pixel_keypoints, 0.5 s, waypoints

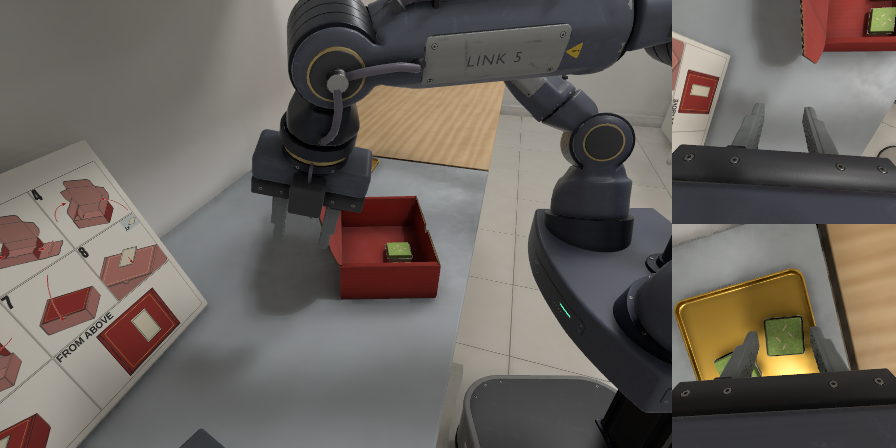R -53 -210 1165, -30 69 66, 52 -46 72, 56. L -39 9 490, -16 64 75, 98 18 5, 42. Base. Camera 468, -2 -85 -53

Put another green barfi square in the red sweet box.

R493334504473396506487384501 L478392500 B500500500
